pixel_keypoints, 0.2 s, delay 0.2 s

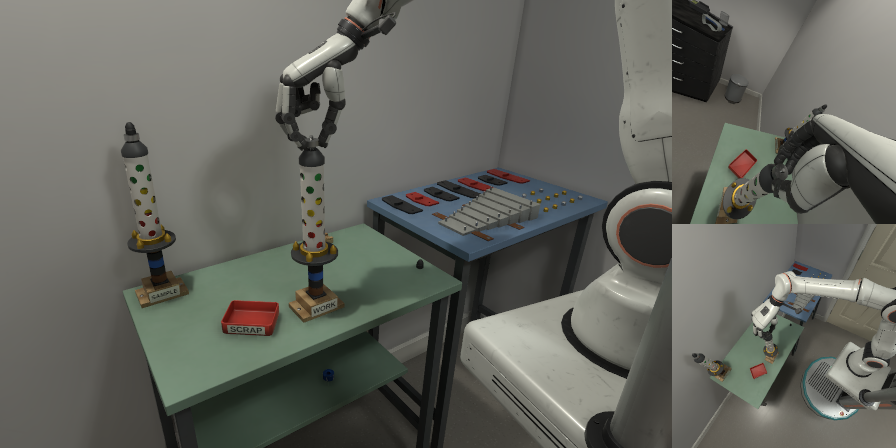R -46 -168 861, 0 91 41, -99 5 -11, 18, tips 20 47 176, 33 88 177, 8 84 177, -14 57 85, -30 57 77. Base. Camera 1330, 0 -91 -42

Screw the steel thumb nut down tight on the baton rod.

R474274495481372491470370505t504523493i498487496m500490496r499502495l499502495 B500500500
